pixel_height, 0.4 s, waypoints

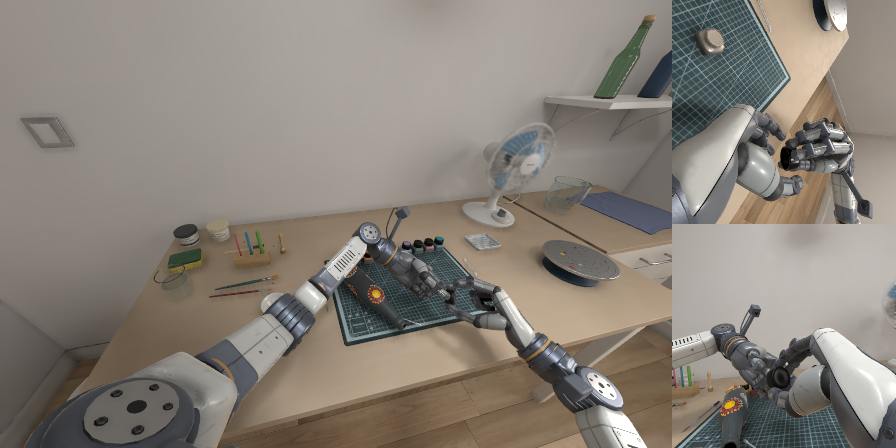R 257 409 317, -79 33 52, 19 -67 72, 25, tips 16 28 124, 24 69 125, 6 66 125, -10 42 56, -22 42 51. L 249 410 327, 55 10 -83, -58 -67 -46, 34, tips 15 -13 124, 15 -81 125, 6 -44 74, -10 -41 66, -21 -39 59. Camera 542, 0 56 83, 100 0 0

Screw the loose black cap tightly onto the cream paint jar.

R470303146501485483485t501514496i499493498m500492497r500500500l501500500 L430284125506495501501t500500500i500499500m500500500r500500499l500500500
